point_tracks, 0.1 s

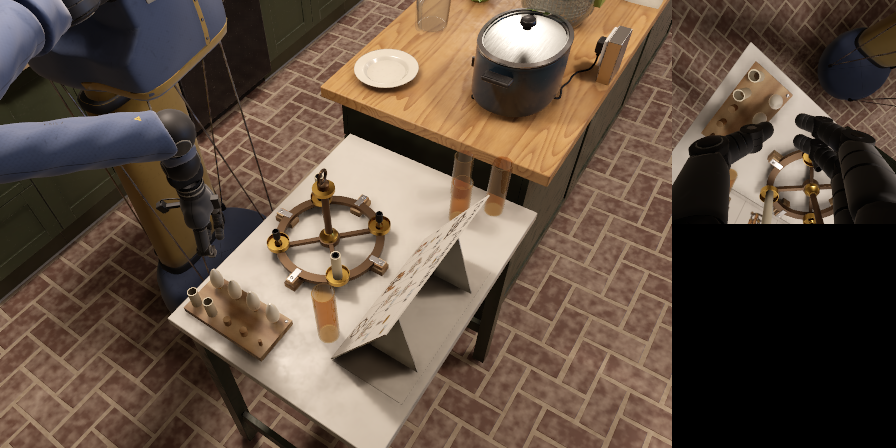R -291 42 1399, 8 63 77, -5 -77 64, 26, tips 0 -25 176, 15 24 178, -15 24 178. Base. Camera 1255, -7 -64 -77
0: (197.9, 207.6, 1.307)
1: (210.1, 248.9, 1.384)
2: (211.7, 233.2, 1.414)
3: (0.000, -0.025, 0.176)
4: (0.015, 0.024, 0.178)
5: (-0.015, 0.024, 0.178)
base: (0.000, 0.000, 0.000)

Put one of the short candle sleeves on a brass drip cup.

0: (179.5, 228.1, 1.299)
1: (193.0, 269.0, 1.375)
2: (194.3, 253.0, 1.406)
